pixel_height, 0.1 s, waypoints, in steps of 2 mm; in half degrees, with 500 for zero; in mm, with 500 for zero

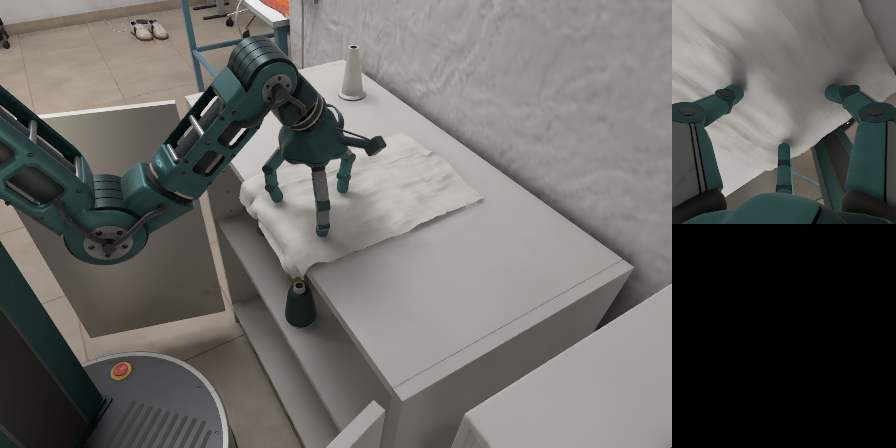R -30 471 570, 0 100 0, -73 0 -68, 104, tips 0 -60 152, 53 30 153, -52 30 153. Camera 1287, 1 67 74, 100 -1 0

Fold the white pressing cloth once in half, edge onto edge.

R313202407500500500499t500500500i499500499m500501500
